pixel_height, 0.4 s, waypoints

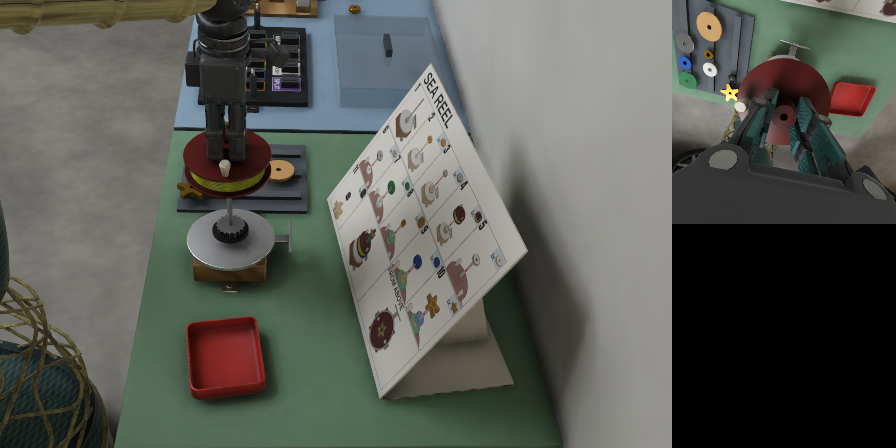R -116 651 893, -1 100 0, 3 0 -100, 26. Camera 881, 4 67 74, 100 -6 0

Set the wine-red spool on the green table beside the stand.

R245120281500500500492
